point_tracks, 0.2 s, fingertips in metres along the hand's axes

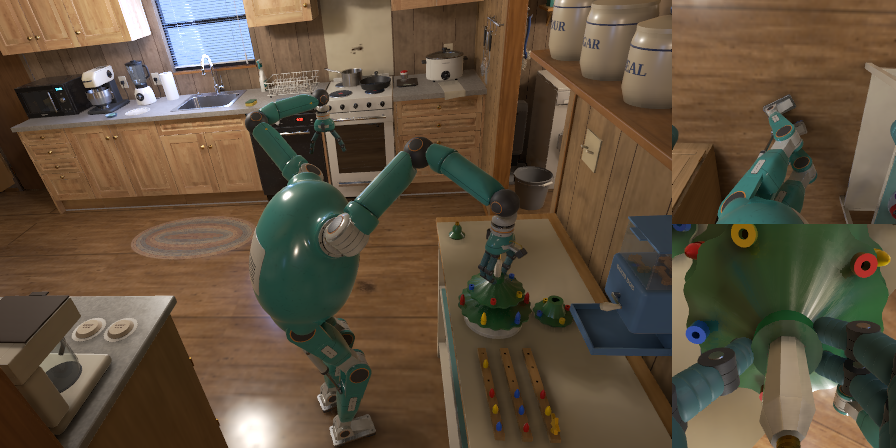R 462 143 1228, 11 84 53, -86 35 -37, 33, tips 0 -25 145, 12 25 146, -12 25 146. L -38 -338 1941, 11 84 53, 98 -2 -18, 126, tips 0 75 145, 12 -74 147, -12 -74 147. Base. Camera 1000, -12 -84 -53
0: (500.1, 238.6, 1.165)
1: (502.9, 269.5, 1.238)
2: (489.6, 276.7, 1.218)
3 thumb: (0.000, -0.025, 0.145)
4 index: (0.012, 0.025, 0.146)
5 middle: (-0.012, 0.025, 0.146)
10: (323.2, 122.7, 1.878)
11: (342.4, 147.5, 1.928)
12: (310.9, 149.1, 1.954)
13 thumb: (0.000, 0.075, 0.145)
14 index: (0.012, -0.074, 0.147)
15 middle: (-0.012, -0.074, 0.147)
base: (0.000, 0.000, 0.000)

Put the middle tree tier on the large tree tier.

0: (500.0, 238.3, 1.164)
1: (503.3, 268.9, 1.238)
2: (489.1, 276.6, 1.217)
3 thumb: (0.000, -0.028, 0.145)
4 index: (0.012, 0.027, 0.146)
5 middle: (-0.012, 0.027, 0.146)
10: (323.2, 122.7, 1.878)
11: (342.4, 147.5, 1.928)
12: (310.8, 149.1, 1.954)
